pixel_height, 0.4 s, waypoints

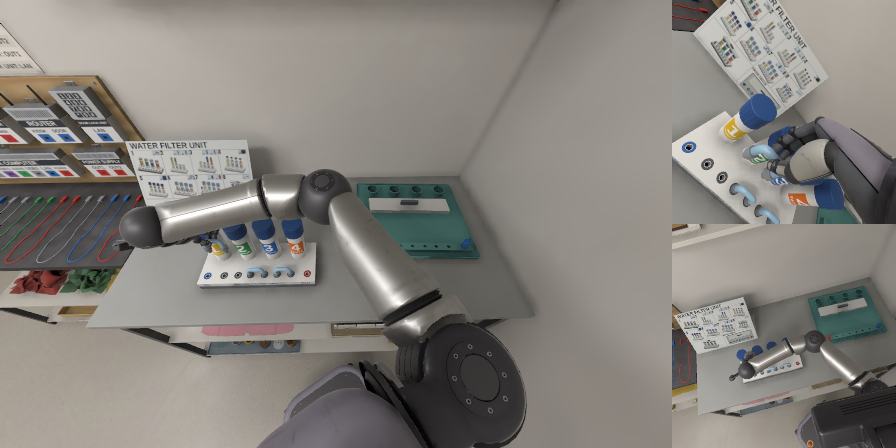R -319 468 319, 1 100 -1, -2 1 100, 7, tips 13 30 104, 20 50 105, 5 49 106, -9 36 47. Base. Head -31 52. Camera 696, 0 78 62, 100 0 0

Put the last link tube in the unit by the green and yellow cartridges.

R218260126500499501493t501512496i499494498m500494497r500500500 B500500500
